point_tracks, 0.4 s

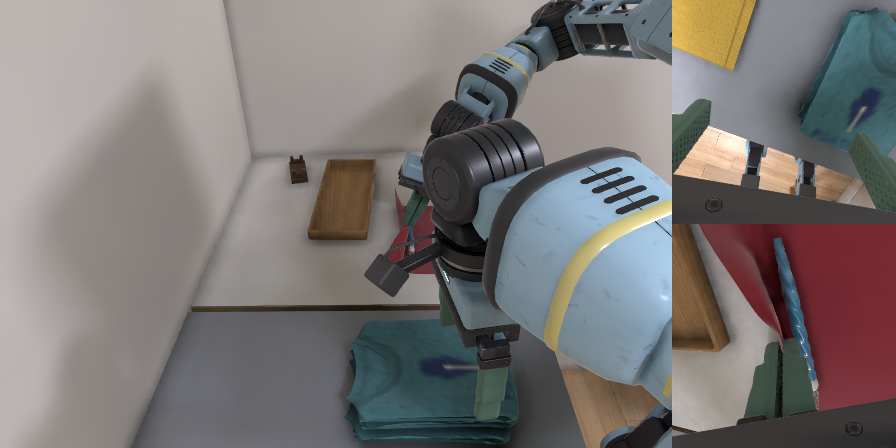R 145 -11 1095, -32 77 55, 94 31 12, 2. L 129 131 554, 8 83 56, -11 -55 83, 110. Base. Camera 656, -8 -83 -56
0: (435.0, 166.5, 1.028)
1: (403.9, 215.5, 1.093)
2: (414.3, 218.9, 1.096)
10: (473.4, 259.3, 0.487)
11: (447.8, 310.8, 0.608)
12: (488.0, 409.9, 0.500)
base: (0.000, 0.000, 0.000)

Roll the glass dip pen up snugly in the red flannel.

0: (459.5, 179.3, 1.038)
1: (420.2, 223.6, 1.099)
2: (428.9, 227.9, 1.103)
10: (472.8, 259.8, 0.487)
11: (447.3, 311.3, 0.608)
12: (487.4, 410.3, 0.500)
